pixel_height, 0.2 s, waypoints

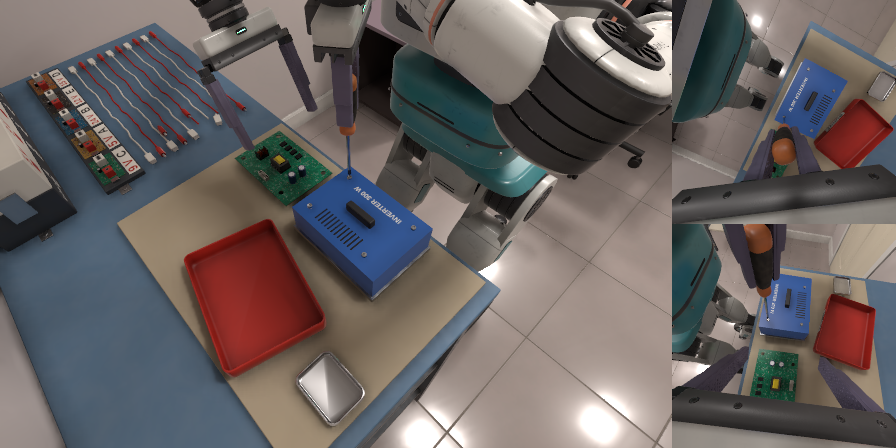R -121 442 526, 33 87 -37, -74 0 -67, 128. L -1 379 474, 1 100 1, -22 1 -97, 29. Base. Camera 614, -4 82 57, 100 5 0

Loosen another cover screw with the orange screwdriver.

R279122172 L347109236500500500471 B500500500
